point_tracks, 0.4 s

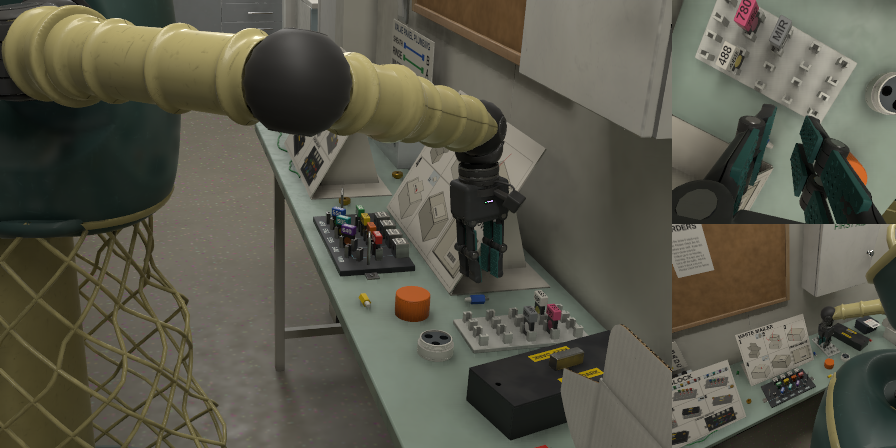R 238 67 1380, 8 94 34, -92 20 -34, 27. Camera 1532, 2 -92 -38
0: (478.3, 194.5, 1.339)
1: (492.3, 260.9, 1.388)
2: (467.6, 267.2, 1.372)

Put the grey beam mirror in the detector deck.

0: (528.3, 214.8, 1.290)
1: (537.3, 286.2, 1.332)
2: (509.6, 289.0, 1.321)
